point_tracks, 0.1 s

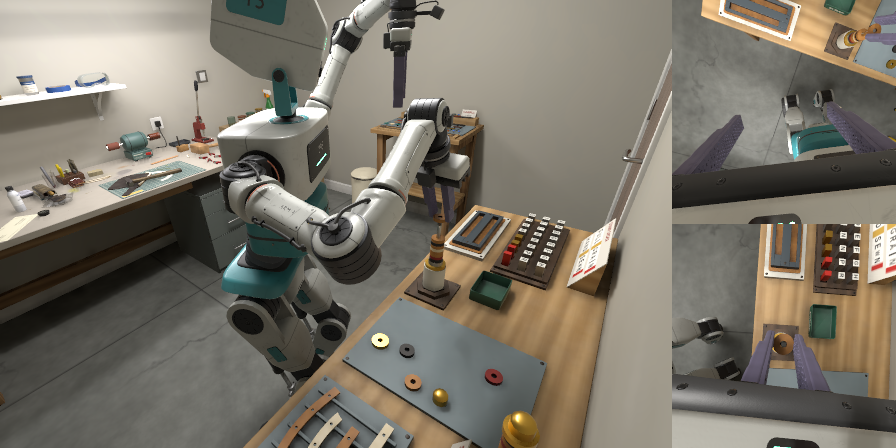R 246 -26 795, 31 66 69, 73 30 -62, 29. L 174 -345 930, 5 87 49, -22 49 -85, 128. Base. Camera 604, -5 -87 -49
0: (434.7, 173.1, 0.712)
1: (430.7, 209.1, 0.810)
2: (450.1, 215.1, 0.779)
10: (400.3, 47.7, 0.871)
11: (396.9, 102.0, 0.867)
12: (400.0, 92.6, 0.993)
base: (0.000, 0.000, 0.000)

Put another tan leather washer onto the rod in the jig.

0: (435.0, 174.9, 0.713)
1: (436.5, 212.4, 0.802)
2: (444.4, 214.9, 0.790)
10: (400.3, 47.7, 0.872)
11: (396.8, 102.0, 0.867)
12: (400.0, 92.6, 0.993)
